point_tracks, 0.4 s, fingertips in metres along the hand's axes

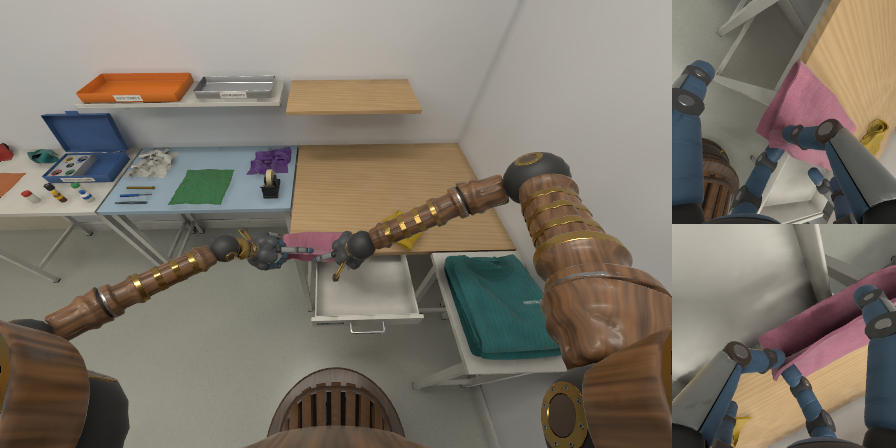R 33 112 976, -14 19 97, -25 -96 15, 0, tips 0 -11 175, 116 0 177, -2 8 174, -115 0 177. L -200 111 976, 44 14 88, -3 -98 17, 0, tips 0 11 176, 116 0 177, 0 -9 175, -115 0 177. Base. Head 0 52. Camera 1659, 0 -61 -79
0: (349.5, 248.9, 0.860)
1: (344.1, 254.0, 0.975)
2: (342.8, 249.0, 0.978)
3 thumb: (0.000, -0.011, 0.175)
4 index: (0.116, 0.000, 0.177)
5 middle: (-0.002, 0.008, 0.174)
6 ring: (-0.115, 0.000, 0.177)
10: (262.8, 249.7, 0.870)
11: (284.2, 248.7, 0.978)
12: (284.2, 253.8, 0.975)
13 thumb: (0.000, 0.011, 0.176)
14 index: (0.116, 0.000, 0.177)
15 middle: (0.000, -0.009, 0.175)
16 ring: (-0.115, 0.000, 0.177)
base: (0.000, 0.000, 0.000)
head: (-0.001, 0.909)

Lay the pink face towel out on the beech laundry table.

0: (349.6, 249.3, 0.858)
1: (344.2, 254.3, 0.973)
2: (342.9, 249.4, 0.976)
3 thumb: (0.000, 0.005, 0.165)
4 index: (0.116, 0.000, 0.176)
5 middle: (0.000, -0.014, 0.158)
10: (262.8, 250.2, 0.869)
11: (284.2, 249.0, 0.977)
12: (284.2, 254.3, 0.973)
13 thumb: (0.000, -0.001, 0.168)
14 index: (0.115, 0.000, 0.177)
15 middle: (0.000, 0.008, 0.164)
head: (0.000, 0.909)
